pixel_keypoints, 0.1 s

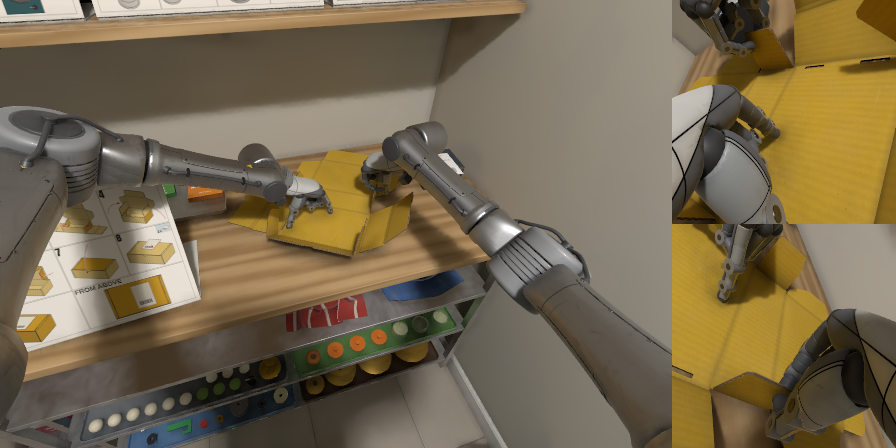R 115 -96 862, 10 56 82, -86 -37 36, 0, tips 19 44 122, 19 59 124, 7 47 74, -11 43 65. L -67 -17 839, 1 71 71, -85 38 -36, 77, tips 8 14 131, 16 -111 135, 6 -47 80, -10 -43 72. Base. Head 5 44. Camera 586, 0 -72 -70

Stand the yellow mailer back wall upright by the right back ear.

R537402481541451483535448483t501514493i503485491m500500497r500501497 L471448516461506516487490510t501492502i501512503m500500500r500500500 B500500500
